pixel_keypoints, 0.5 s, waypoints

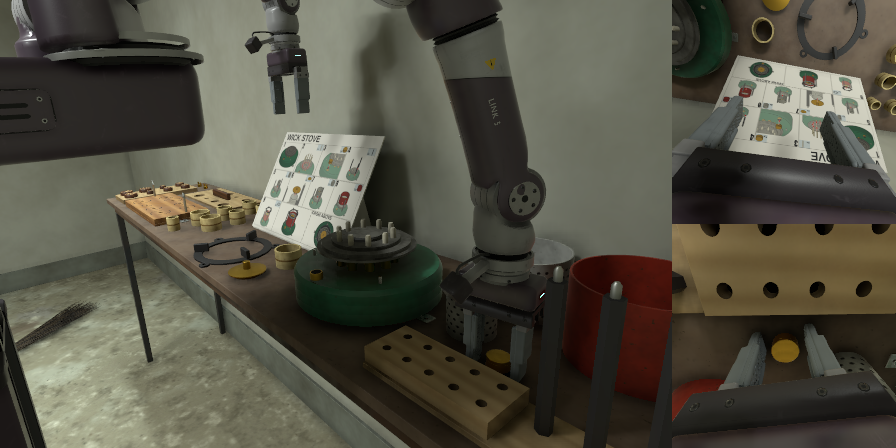R 207 177 551, 5 96 28, -74 -16 66, 48. L -104 -264 970, 6 96 28, -60 -18 78, 94. Base. Camera 352, -6 -96 -28

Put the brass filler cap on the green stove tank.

R663575500669708524647696477 L449243500 B500500500
